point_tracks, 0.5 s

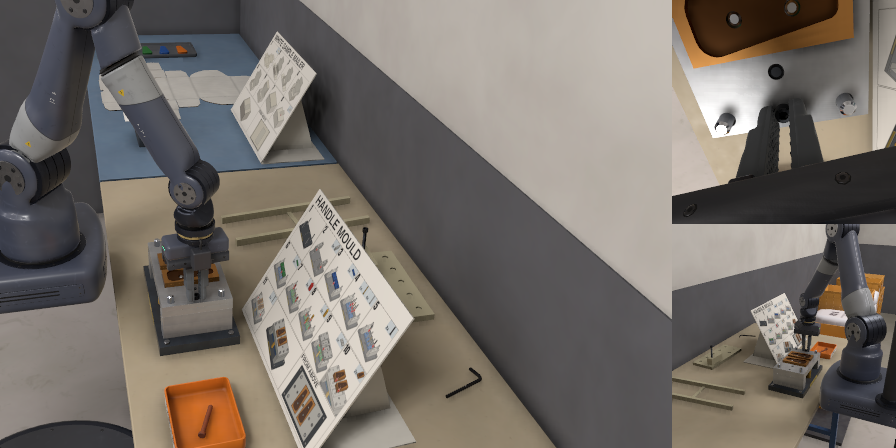R -258 127 1342, -8 87 49, 90 -15 41, 12. Base. Camera 899, 7 -87 -49
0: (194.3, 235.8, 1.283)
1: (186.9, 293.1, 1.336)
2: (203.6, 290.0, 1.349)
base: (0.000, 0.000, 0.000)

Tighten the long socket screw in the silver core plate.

0: (193.9, 235.2, 1.284)
1: (191.8, 288.8, 1.348)
2: (199.2, 293.2, 1.337)
